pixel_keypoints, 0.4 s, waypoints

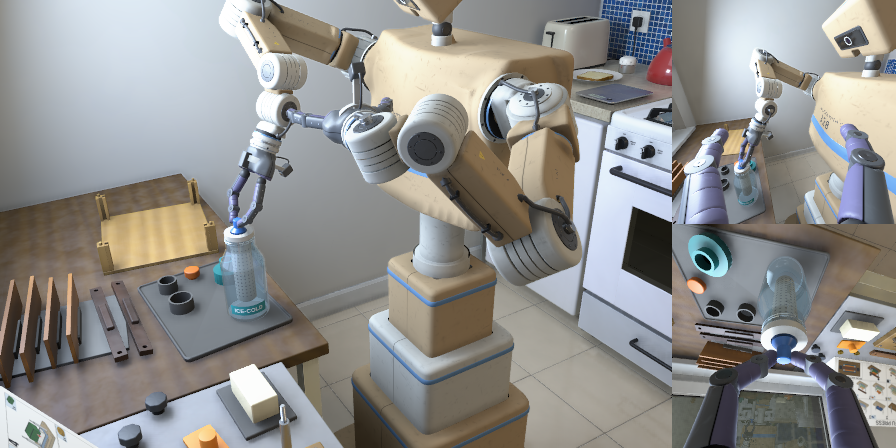R -197 -10 1266, -35 93 9, 64 31 -70, 11, tips 0 -14 146, 0 13 146. L 7 -177 969, -19 -37 91, 98 -15 15, 126, tips 0 75 146, 0 -74 147. Base. Camera 773, -4 -89 -45

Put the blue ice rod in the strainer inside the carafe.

R423414503398493505407502502t500498500i500502500 L521353500549318500457335500 B501500500
